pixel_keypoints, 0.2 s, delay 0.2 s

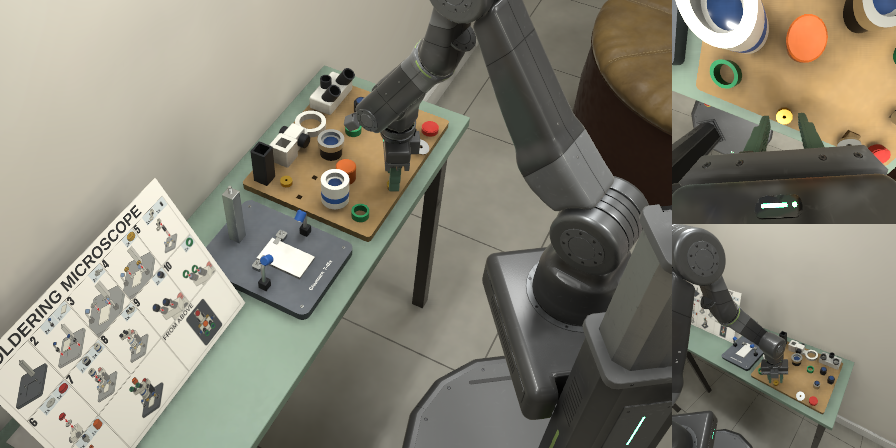R 116 -96 1641, 0 64 77, -2 -77 64, 40. Base. Camera 1236, -1 -64 -77

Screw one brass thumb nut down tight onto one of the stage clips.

R558375509557453509555421508 B500500500
